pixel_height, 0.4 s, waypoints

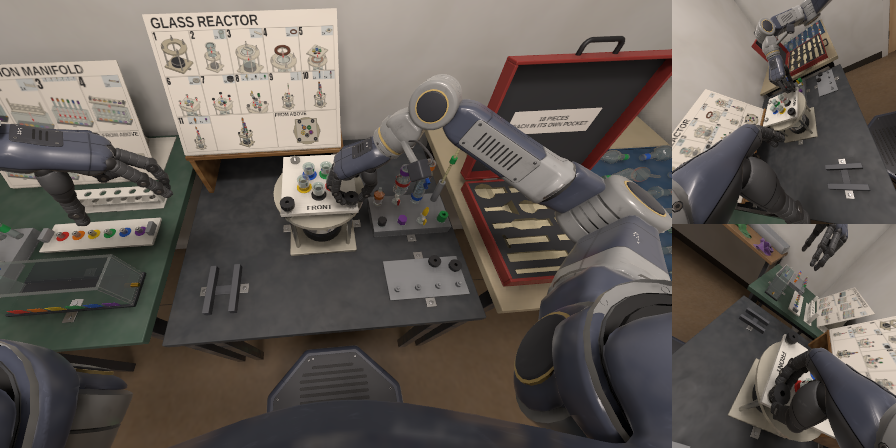R 33 433 344, 1 100 0, -100 1 3, 22, tips 15 28 124, 24 64 125, 6 64 125, -10 42 56, -22 42 51. L -322 318 240, 0 100 0, -86 0 -51, 96, tips 15 11 123, 24 -105 124, 6 -105 125, -10 -40 66, -22 -39 59. Base. Camera 612, 0 84 54, 100 0 0

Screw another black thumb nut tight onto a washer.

R351196177500527501485t503514497i499493498m500496499r500500500l501500500 L123201294t500500500i500500501m500500500r500500499l500500500 B500500500
